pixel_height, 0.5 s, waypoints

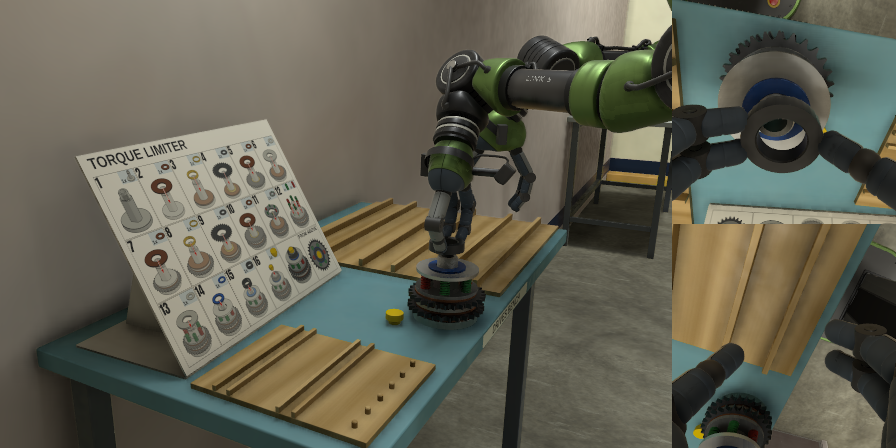R 265 262 1053, 0 100 0, 100 0 -6, 55, tips 0 -36 145, 12 36 147, -12 36 146. L 156 285 864, -1 100 0, -44 -1 -90, 41, tips 0 29 129, 12 -29 131, -12 -29 131. Base. Camera 392, 0 28 96, 100 0 0

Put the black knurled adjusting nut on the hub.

R492199130500500500499t500500500i500500500m500499500 L447249104501500499485t500491497i500507497m500507497 B500500500
